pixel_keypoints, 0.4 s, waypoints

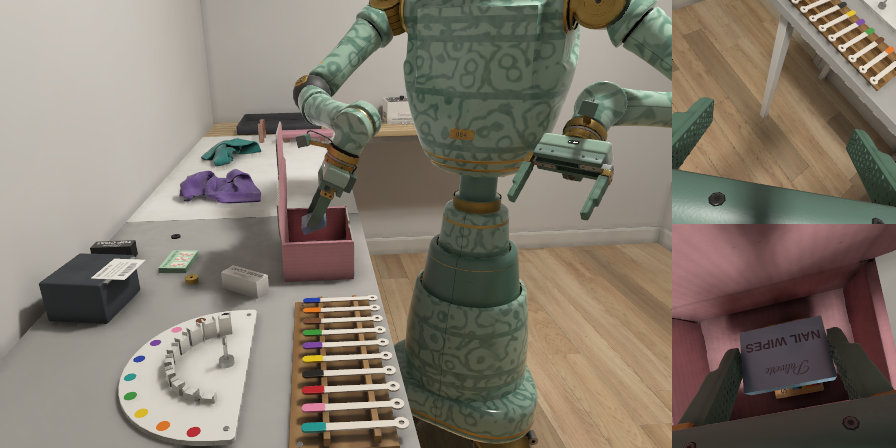R -46 -17 1061, -42 85 32, -5 -37 93, 69. L 347 -36 834, -53 81 -25, -71 -26 65, 110. Base. Camera 468, -2 -93 -37

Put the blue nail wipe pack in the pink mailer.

R500442516478529519478506513 L740381500 B500500500
